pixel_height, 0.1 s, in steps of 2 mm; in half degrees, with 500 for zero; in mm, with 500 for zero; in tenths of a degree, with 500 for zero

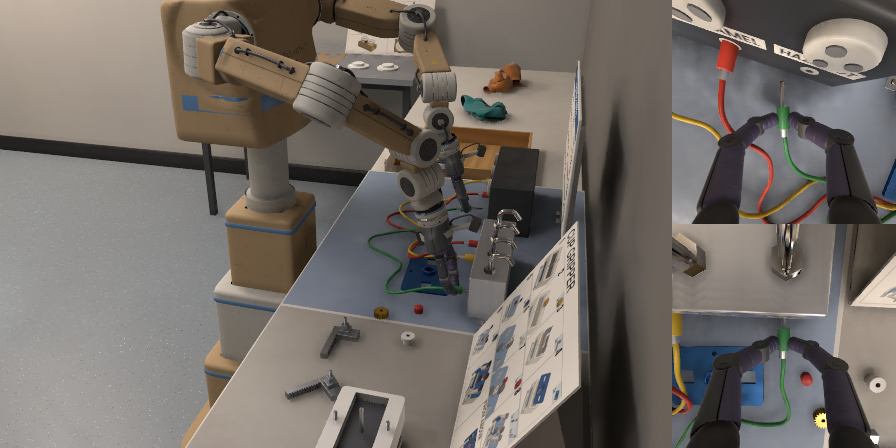R 216 739 1154, 30 95 -8, -29 1 -96, 7, tips 0 -13 145, 0 11 145. L 301 748 1533, 31 95 -6, 4 -8 -100, 8, tips 0 12 145, 0 -13 146. Base. Camera 1647, -1 46 89, 100 2 0

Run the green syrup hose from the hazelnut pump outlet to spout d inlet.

R453285454500500500493t500528484i500459471 L463199457493517502492t500468479i500547463 B500500500
